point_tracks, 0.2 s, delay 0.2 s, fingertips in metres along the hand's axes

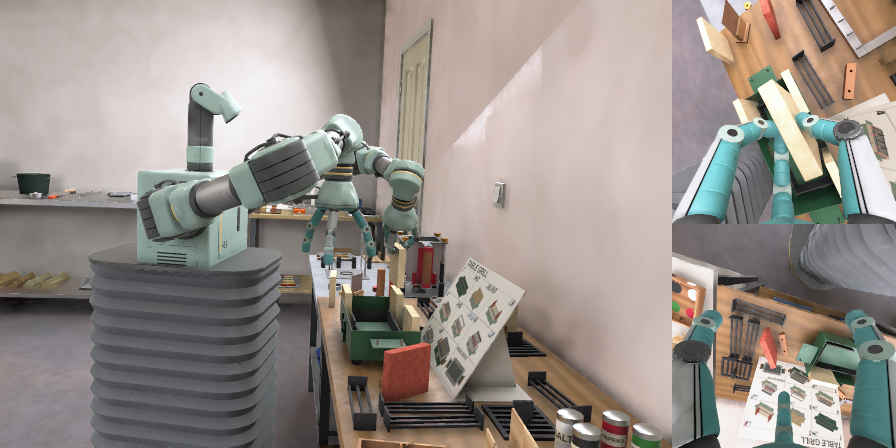R -2 58 1214, -4 99 12, 16 -12 98, 142, tips 0 -82 147, 71 41 147, -71 41 147. L 166 69 1617, -6 80 60, 100 2 8, 13, tips 0 22 146, 7 -8 142, -7 -8 143. Base. Camera 517, 4 -99 -12
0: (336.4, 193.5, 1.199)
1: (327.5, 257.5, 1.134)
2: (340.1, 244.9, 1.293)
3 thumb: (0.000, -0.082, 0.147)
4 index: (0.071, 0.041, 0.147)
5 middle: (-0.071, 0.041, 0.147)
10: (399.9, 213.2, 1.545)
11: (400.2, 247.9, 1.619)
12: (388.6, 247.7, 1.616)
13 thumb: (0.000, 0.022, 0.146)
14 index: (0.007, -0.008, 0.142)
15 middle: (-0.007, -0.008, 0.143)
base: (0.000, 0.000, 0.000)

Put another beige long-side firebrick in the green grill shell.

0: (336.2, 193.6, 1.198)
1: (327.3, 257.6, 1.133)
2: (340.0, 245.0, 1.292)
10: (406.7, 222.1, 1.496)
11: (405.5, 257.5, 1.569)
12: (398.2, 257.4, 1.568)
13 thumb: (0.000, -0.007, 0.129)
14 index: (0.007, 0.012, 0.135)
15 middle: (-0.004, 0.013, 0.134)
